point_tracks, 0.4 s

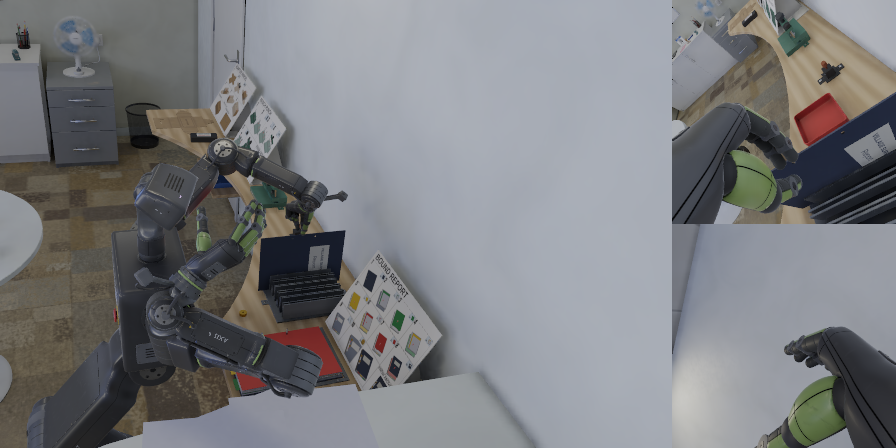R -207 -28 1220, 10 -89 44, 93 -7 -36, 96, tips 15 -12 123, 21 106 124, 4 106 125, -13 107 122, -28 104 102. L -111 16 2071, -13 83 54, 35 55 -76, 12, tips 15 -33 125, 23 -60 126, 6 -61 126, -10 -40 66, -21 -39 60. Base. Camera 2117, 10 -86 -50
0: (215.5, 266.6, 1.168)
1: (200.7, 211.0, 1.241)
2: (253.7, 206.0, 1.200)
3: (0.015, -0.012, 0.123)
4: (0.021, 0.106, 0.124)
5: (0.004, 0.106, 0.125)
6: (-0.013, 0.107, 0.122)
7: (-0.028, 0.104, 0.102)
10: (304.6, 196.2, 2.006)
11: (302.3, 230.6, 2.059)
12: (299.2, 225.1, 2.083)
13: (0.015, -0.033, 0.125)
14: (0.023, -0.060, 0.126)
15: (0.006, -0.061, 0.126)
16: (-0.010, -0.040, 0.066)
17: (-0.021, -0.039, 0.060)
base: (0.000, 0.000, 0.000)

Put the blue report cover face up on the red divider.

0: (215.7, 266.5, 1.168)
1: (200.8, 210.9, 1.241)
2: (253.8, 205.9, 1.200)
10: (307.7, 195.4, 2.051)
11: (305.5, 228.7, 2.106)
12: (302.5, 223.4, 2.129)
13: (0.015, -0.034, 0.125)
17: (-0.021, -0.039, 0.059)
